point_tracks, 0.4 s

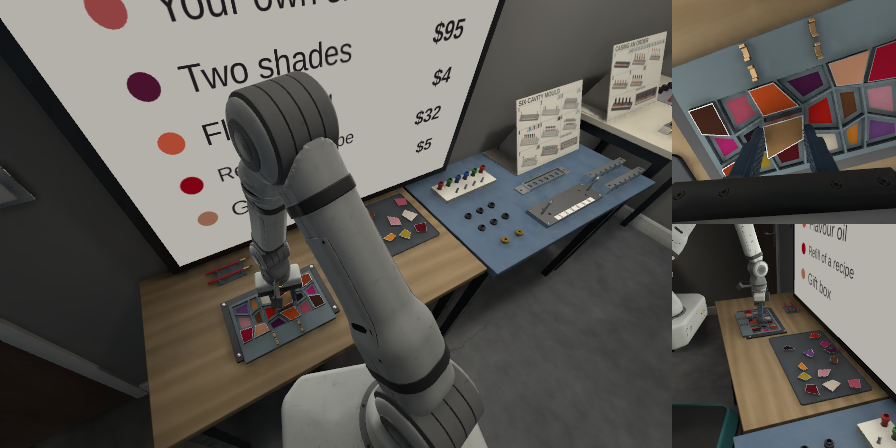R -144 207 800, 1 67 74, -97 20 -17, 41. Base. Camera 774, 0 -67 -74
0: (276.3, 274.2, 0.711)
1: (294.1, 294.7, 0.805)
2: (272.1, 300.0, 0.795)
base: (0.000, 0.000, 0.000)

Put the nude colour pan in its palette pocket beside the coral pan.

0: (277.3, 275.2, 0.714)
1: (292.9, 295.8, 0.808)
2: (274.5, 300.2, 0.799)
